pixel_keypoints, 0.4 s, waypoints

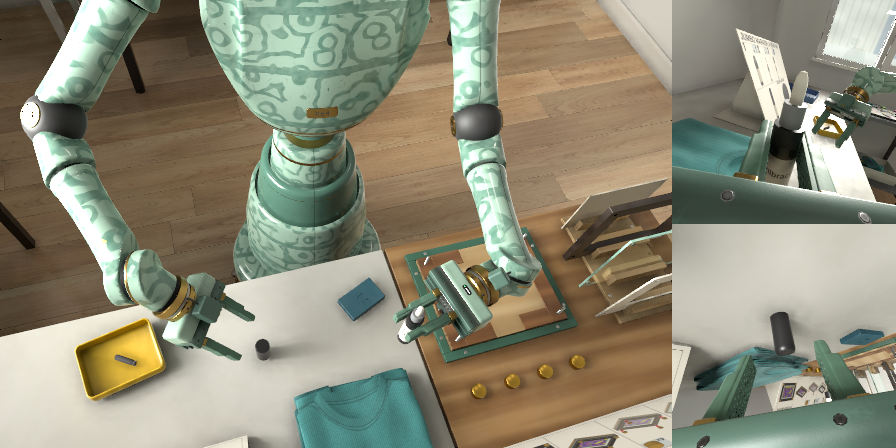R -163 188 891, 64 53 56, 25 -83 50, 60. L 110 157 815, -87 39 -29, -48 -78 40, 24. Base. Camera 945, 7 -50 -86

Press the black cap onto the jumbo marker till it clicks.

R353623509402696513415643504 L631600500566641494573658506 B500500500
